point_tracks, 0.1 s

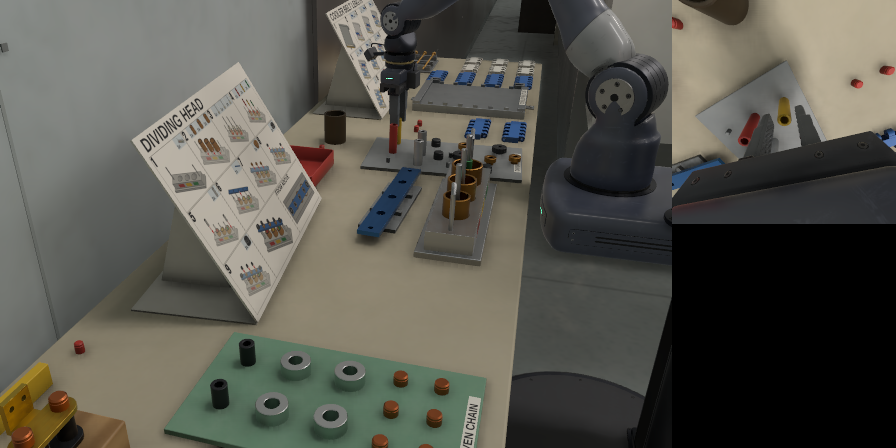R 143 -243 1529, 2 89 45, 45 -41 79, 32. Base. Camera 551, -1 -89 -46
0: (398.4, 65.5, 1.475)
1: (392.7, 120.7, 1.508)
2: (401.1, 114.3, 1.550)
base: (0.000, 0.000, 0.000)

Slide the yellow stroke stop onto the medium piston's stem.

0: (398.6, 65.4, 1.475)
1: (392.7, 120.6, 1.509)
2: (401.1, 114.3, 1.550)
